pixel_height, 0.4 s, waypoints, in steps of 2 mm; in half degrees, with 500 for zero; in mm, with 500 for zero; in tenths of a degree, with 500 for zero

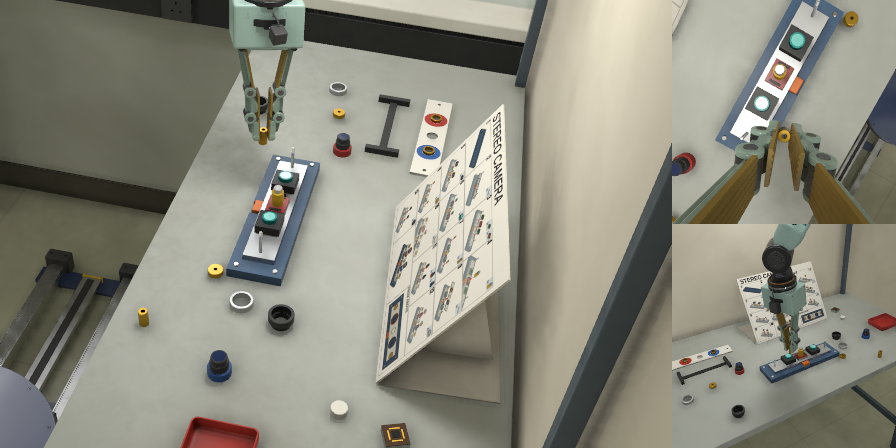R -63 905 1257, 0 99 -15, -98 -2 -18, 15. Base. Camera 1851, 5 67 74, 100 -8 0

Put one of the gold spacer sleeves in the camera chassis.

R293125464501493498485 B500500500
